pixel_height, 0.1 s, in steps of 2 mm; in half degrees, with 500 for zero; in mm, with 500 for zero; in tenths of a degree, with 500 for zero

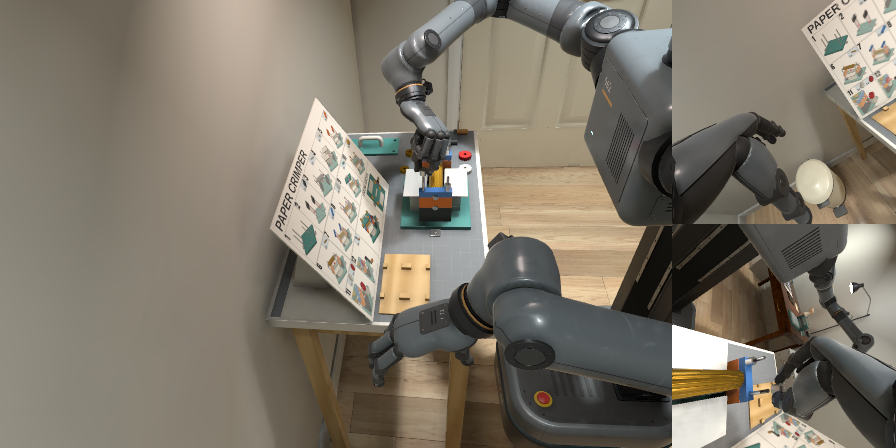R 99 643 813, -27 88 -39, 62 -15 -77, 2, tips 17 33 123, 25 58 125, 6 45 65, -13 42 58. L 38 611 349, 0 100 0, 100 0 -9, 96, tips 17 13 122, 29 -106 123, 6 -107 125, -18 -107 121. Base. Camera 1609, -9 69 72, 99 14 0

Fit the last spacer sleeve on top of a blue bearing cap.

R423167481501500499498t501505499i500495498m500500499r500500500 L421357499 B500500500
